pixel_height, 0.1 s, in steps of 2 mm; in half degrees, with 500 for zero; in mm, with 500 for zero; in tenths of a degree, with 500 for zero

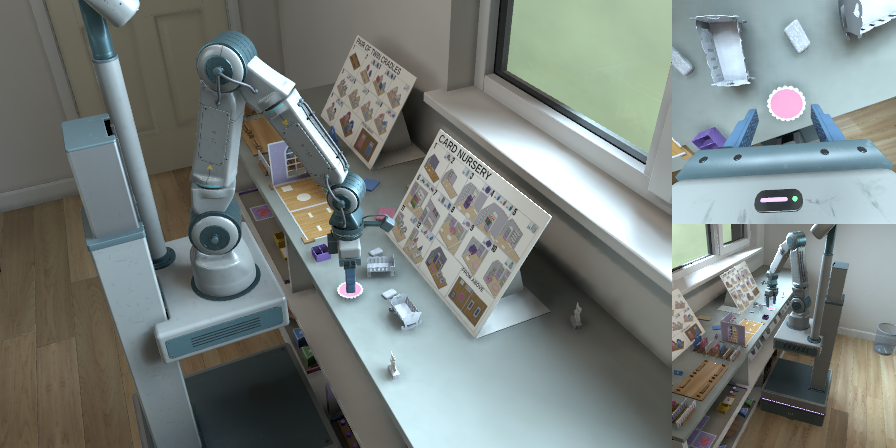R -18 943 1146, -1 100 1, 6 1 -100, 71. Base. Camera 1710, -3 57 82, 100 5 0

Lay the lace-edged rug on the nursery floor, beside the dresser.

R349277383499499500500 B500500500
